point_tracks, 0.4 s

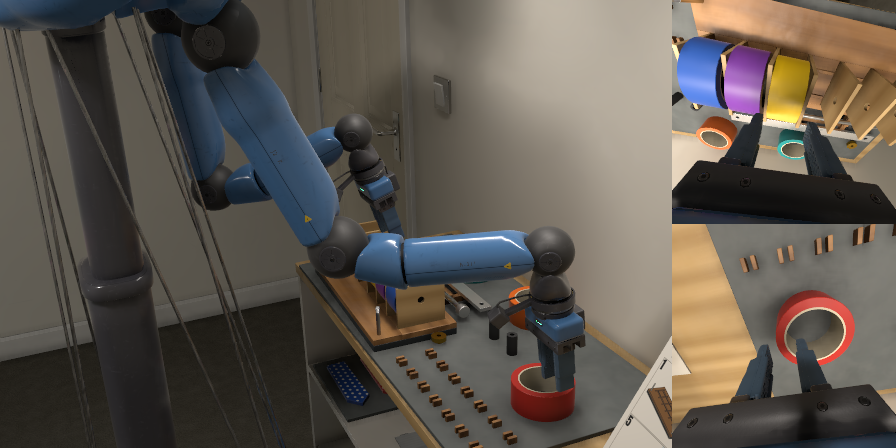R 354 242 1298, 17 90 39, -31 -33 89, 32. L 113 11 1676, 35 85 40, -30 -30 90, 52. Base. Camera 814, -7 -93 -37
0: (552.0, 309.9, 1.251)
1: (565.7, 382.9, 1.275)
2: (547.8, 366.9, 1.321)
10: (370.3, 177.8, 1.628)
11: (383.7, 223.1, 1.708)
12: (396.3, 233.7, 1.643)
base: (0.000, 0.000, 0.000)

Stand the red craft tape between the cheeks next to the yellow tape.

0: (551.1, 333.4, 1.266)
1: (564.7, 405.1, 1.290)
2: (547.0, 388.5, 1.336)
10: (370.4, 177.8, 1.628)
11: (383.8, 223.1, 1.708)
12: (396.5, 233.7, 1.643)
